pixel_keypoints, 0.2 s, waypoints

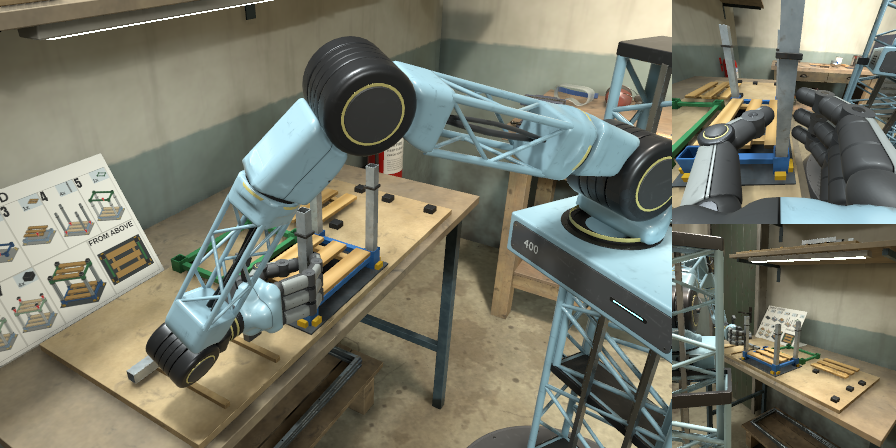R -63 88 1050, 61 -37 70, 80 26 -55, 26, tips 0 -25 175, 30 24 178, 0 23 178, -30 23 178. Base. Camera 718, -2 -88 -47

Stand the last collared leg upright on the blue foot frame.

R416618491451566494473579491t500500500i500501500m500500500r500500500 B500500500
